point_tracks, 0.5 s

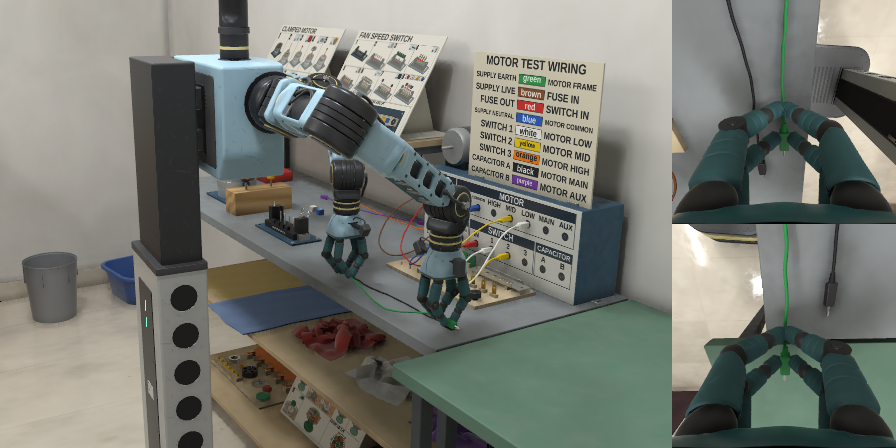R 200 172 1519, 0 96 27, 86 -13 49, 0, tips 18 -4 130, 19 6 130, -19 12 131, -19 -9 131. L 22 102 1824, -1 96 28, -87 13 -47, 0, tips 18 3 132, 19 -6 132, -19 -10 130, -19 11 130. Base. Camera 1437, 1 -96 -27
0: (443.9, 253.3, 1.486)
1: (437.0, 314.9, 1.514)
2: (445.4, 312.9, 1.524)
3: (0.018, -0.004, 0.130)
4: (0.019, 0.006, 0.130)
5: (-0.019, 0.012, 0.131)
6: (-0.019, -0.009, 0.131)
10: (345.4, 217.2, 1.791)
11: (341.0, 268.9, 1.819)
12: (348.7, 267.5, 1.829)
13: (0.018, 0.003, 0.132)
14: (0.019, -0.006, 0.132)
15: (-0.019, -0.010, 0.130)
16: (-0.019, 0.011, 0.130)
base: (0.000, 0.000, 0.000)

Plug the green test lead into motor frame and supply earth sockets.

0: (443.4, 248.4, 1.485)
1: (436.5, 310.2, 1.513)
2: (445.0, 308.2, 1.522)
3: (0.018, 0.019, 0.114)
4: (0.019, -0.029, 0.103)
5: (-0.019, -0.027, 0.103)
6: (-0.019, 0.028, 0.103)
10: (345.9, 209.2, 1.783)
11: (341.3, 261.2, 1.812)
12: (349.2, 259.8, 1.822)
13: (0.018, -0.025, 0.112)
14: (0.019, 0.033, 0.100)
15: (-0.019, 0.025, 0.105)
16: (-0.019, -0.023, 0.105)
